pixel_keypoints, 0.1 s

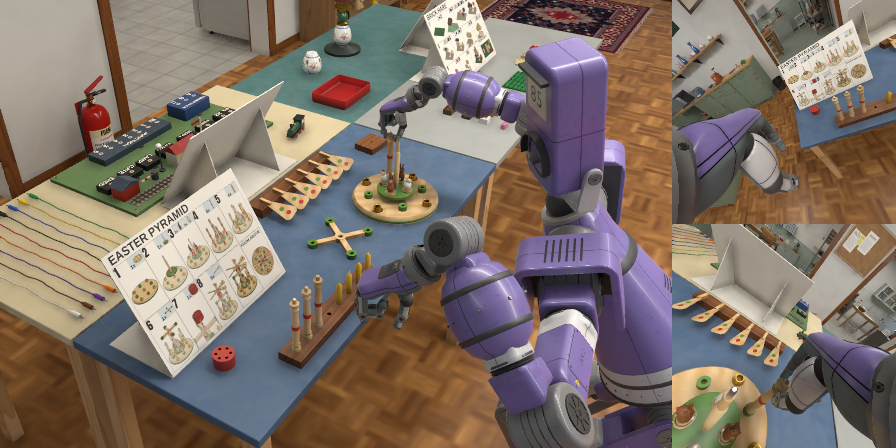R 157 -254 2071, -4 80 60, -83 -36 43, 12, tips 15 27 124, 15 63 126, 7 45 64, -10 42 57. L 75 158 1200, 0 82 58, 97 15 -21, 24, tips 15 -19 124, 15 -75 126, 6 -43 74, -10 -40 66. Base. Camera 1167, 0 -81 -58

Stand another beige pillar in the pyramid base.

R557297489561359488546351491t500487500i500515500m500499506r500499505 L547556500556643500533636499i500500499m500500500r500500500 B500500500
